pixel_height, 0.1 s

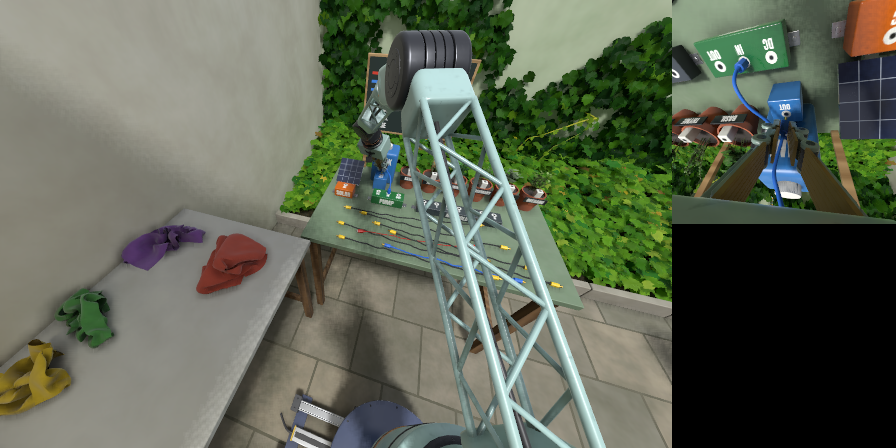R 241 647 1024, 35 82 45, -81 3 58, 15. Base. Camera 782, 0 73 69, 100 0 0

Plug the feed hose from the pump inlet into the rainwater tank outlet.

R381166131502500499485 B500500500
